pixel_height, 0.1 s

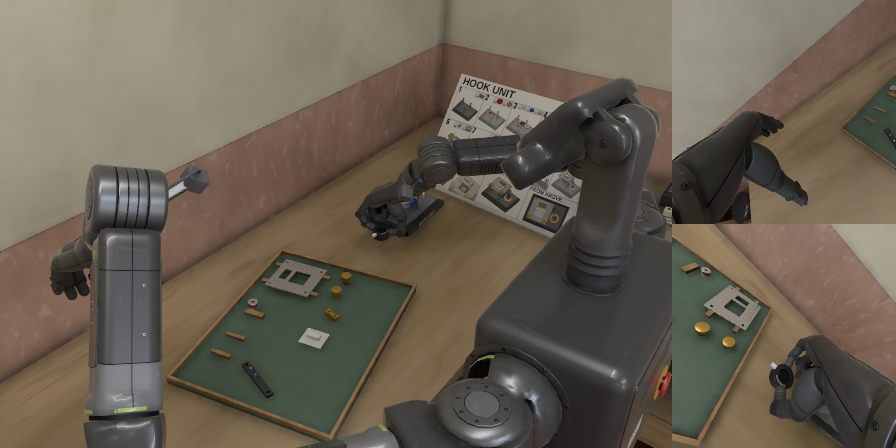R 88 763 1121, 0 100 0, -87 0 49, 19, tips 17 23 107, 17 69 108, 6 45 63, -10 43 56, -22 42 50. L -284 520 617, 0 100 0, 78 0 -63, 96, tips 15 12 123, 21 -106 124, 4 -106 125, -13 -107 122, -28 -104 102. Base. Camera 845, -1 55 84, 100 1 0

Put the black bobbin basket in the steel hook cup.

R387217086500497500485t500503499i501494498m500500500r500500501l500500500 L116300325500500500500 B500500500
